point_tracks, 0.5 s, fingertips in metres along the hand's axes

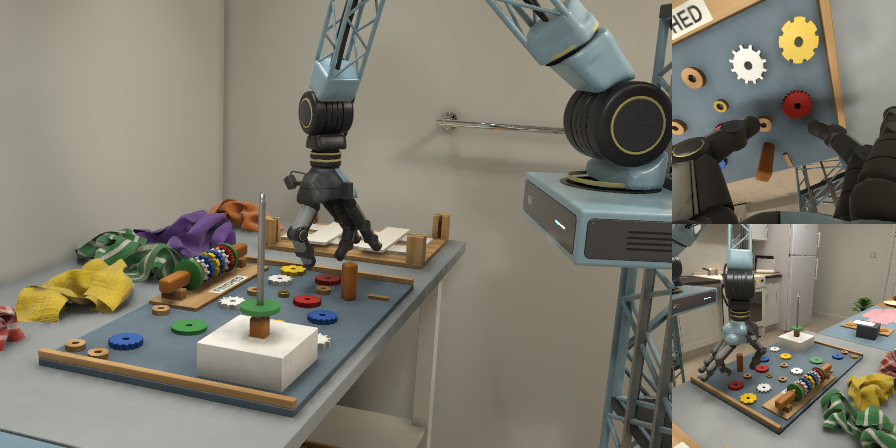R -21 63 1525, -1 98 20, 68 -14 72, 62, tips 0 -43 168, 30 125 157, 0 42 171, -30 120 162. Camera 1243, 4 -98 -22
0: (324.4, 194.5, 1.501)
1: (309.2, 259.2, 1.495)
2: (338.3, 252.0, 1.554)
3 thumb: (0.000, -0.043, 0.168)
4 index: (0.030, 0.125, 0.157)
5 middle: (0.000, 0.042, 0.171)
6 ring: (-0.030, 0.120, 0.162)

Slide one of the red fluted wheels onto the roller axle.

0: (330.4, 205.7, 1.528)
1: (313.0, 268.6, 1.525)
2: (342.4, 261.9, 1.583)
3 thumb: (0.000, -0.044, 0.168)
6 ring: (-0.030, 0.125, 0.156)
